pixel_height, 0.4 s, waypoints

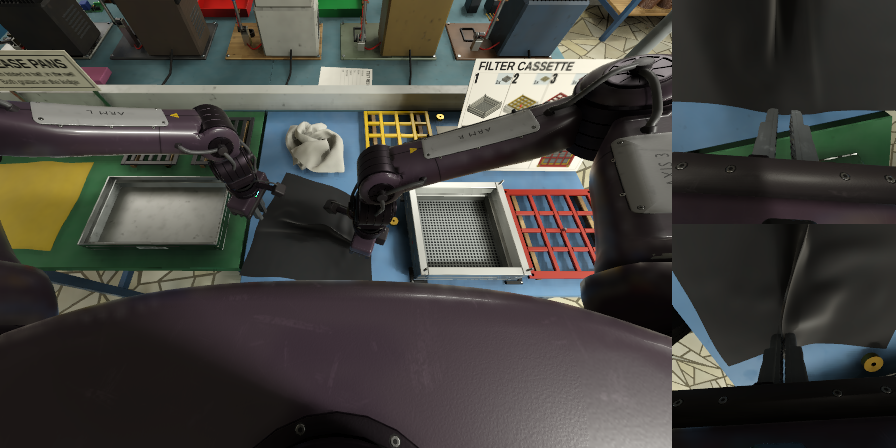R 69 610 222, 0 100 0, 33 0 94, 2. L -206 610 318, 0 100 0, -32 0 -95, 12. Base. Camera 667, 0 91 42, 100 0 0

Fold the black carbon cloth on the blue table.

R362245057500500500498 L259212056500500500534 B500500500
